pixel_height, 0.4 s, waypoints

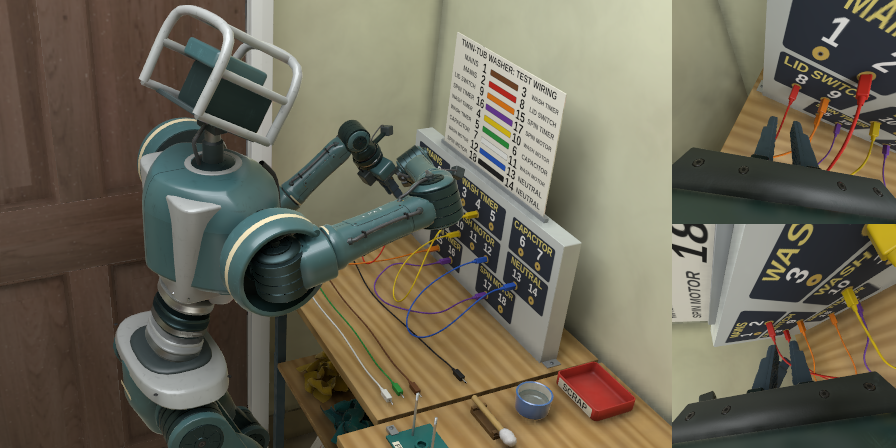R 255 914 1817, 25 61 75, 18 73 -66, 17. L 189 986 1918, 52 81 28, 56 -7 -82, 20. Base. Camera 1149, 2 49 87, 100 -5 0

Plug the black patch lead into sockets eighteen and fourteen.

R433200240479532507500 L369188177484450492500 B500500500
